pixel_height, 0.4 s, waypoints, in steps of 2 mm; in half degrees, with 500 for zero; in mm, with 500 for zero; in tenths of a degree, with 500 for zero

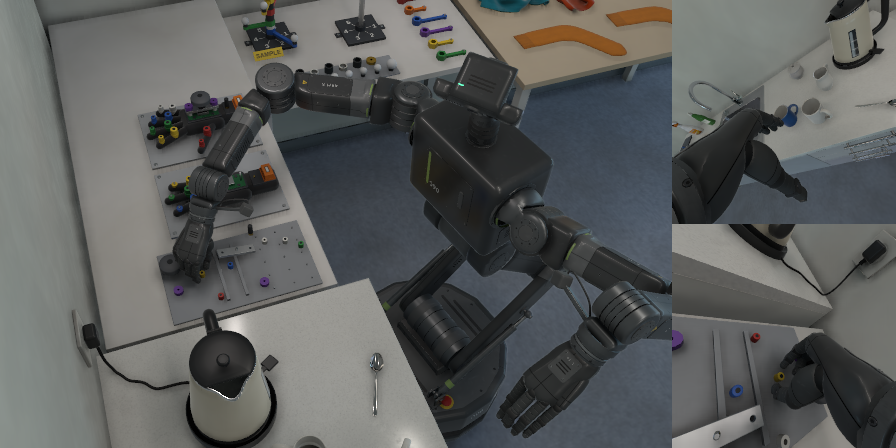R -270 1377 934, -1 100 -5, -34 -5 -94, 15, tips 15 26 124, 15 68 126, 7 43 74, -10 40 66, -22 39 60. L 356 1051 479, 0 100 0, 83 0 55, 96, tips 15 12 123, 21 -106 124, 4 -106 125, -13 -107 122, -28 -104 102. Base. Camera 2250, 3 78 62, 100 -4 0

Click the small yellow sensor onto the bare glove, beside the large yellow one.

R201271436500501500494t500504500i500494499m500500500l500500500 L530396600500500500500 B500500500
